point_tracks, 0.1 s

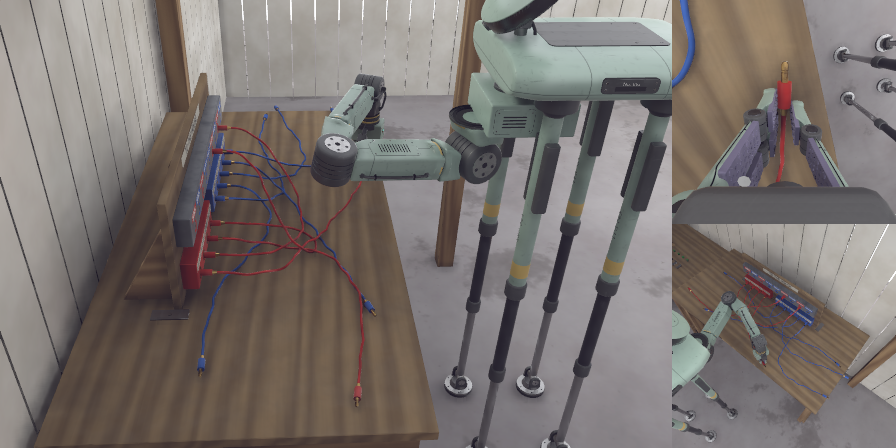R 89 -168 1884, 0 80 60, 97 16 -21, 12. Base. Camera 938, 1 -83 -56
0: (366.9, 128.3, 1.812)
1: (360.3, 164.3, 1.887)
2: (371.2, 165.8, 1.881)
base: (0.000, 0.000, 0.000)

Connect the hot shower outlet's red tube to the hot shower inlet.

0: (362.0, 121.2, 1.786)
1: (357.4, 158.3, 1.860)
2: (364.4, 159.1, 1.857)
